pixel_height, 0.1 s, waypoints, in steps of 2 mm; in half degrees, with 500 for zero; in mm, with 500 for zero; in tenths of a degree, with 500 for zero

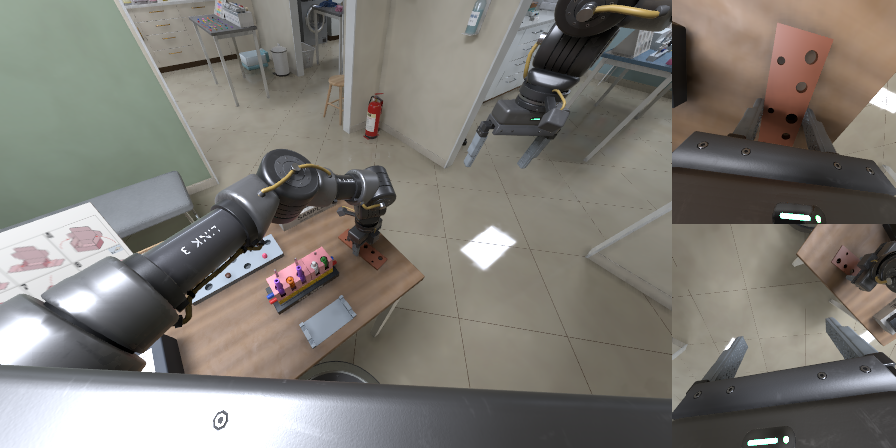R 358 304 420, 0 100 0, -100 0 4, 110. L 89 646 414, 0 100 0, 71 0 70, 53. Base. Camera 1459, 0 78 62, 100 0 0

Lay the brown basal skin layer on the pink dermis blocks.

R496160577 L361244411500500500490 B500500500
